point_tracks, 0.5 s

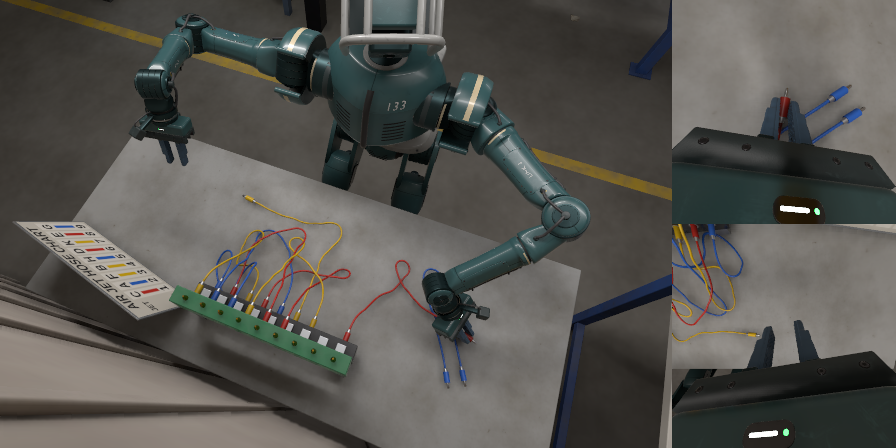R -407 -166 1074, -3 67 74, -98 -18 12, 28. L 334 284 1071, 50 65 57, -61 73 -31, 13. Base. Camera 1935, -3 -40 -91
0: (163.6, 117.8, 0.985)
1: (185.0, 159.5, 1.071)
2: (167.4, 156.5, 1.077)
10: (449.7, 309.1, 1.003)
11: (462.5, 339.6, 1.066)
12: (469.1, 329.1, 1.076)
base: (0.000, 0.000, 0.000)

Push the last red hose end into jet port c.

0: (163.5, 117.7, 0.985)
1: (185.0, 159.5, 1.071)
2: (167.3, 156.5, 1.077)
10: (421.4, 289.8, 0.947)
11: (432.6, 325.7, 1.008)
12: (438.7, 320.4, 1.012)
